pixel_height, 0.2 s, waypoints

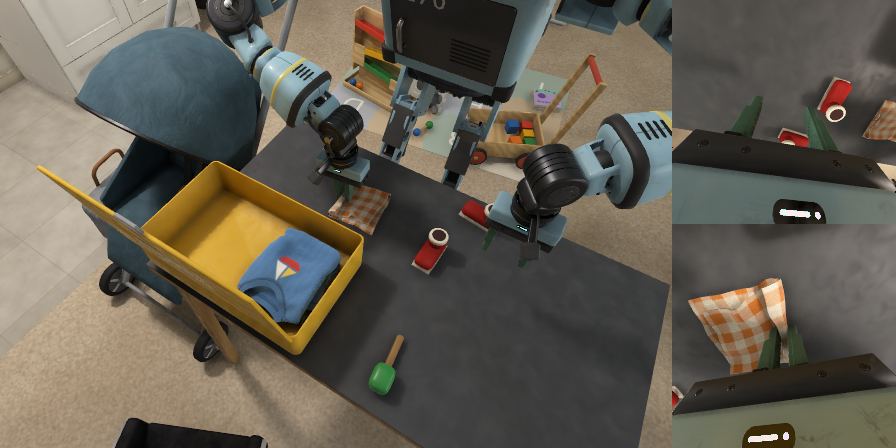R 21 791 630, 5 100 -3, -88 6 47, 11. L 312 664 396, 0 100 -1, -85 0 52, 58. Base. Camera 806, 0 82 57, 100 0 0

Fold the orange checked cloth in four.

R343193020501502501495 L504251142 B500500500
